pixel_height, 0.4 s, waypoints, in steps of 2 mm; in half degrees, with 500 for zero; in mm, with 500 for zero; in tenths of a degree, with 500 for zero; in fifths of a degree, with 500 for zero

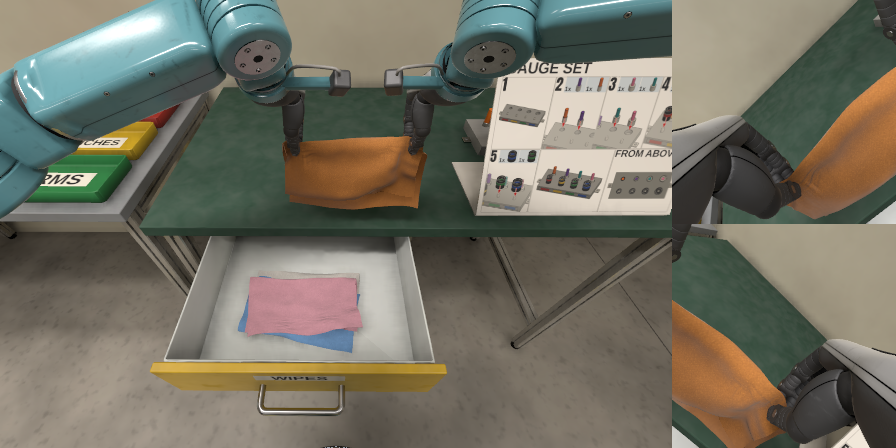R 126 268 406, 0 100 0, -1 0 100, 1, tips 16 42 122, 20 57 125, 4 57 125. L -66 267 404, 0 100 1, 1 1 -100, 0, tips 16 -41 123, 19 -56 125, 5 -55 124. Base. Head 0 49. Camera 1311, 0 75 66, 100 0 0

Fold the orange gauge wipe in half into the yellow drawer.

R412145521500500500499t502521490i500484493m501492496 L294145521500500500500t503478490i501518492m500506497 B446494489
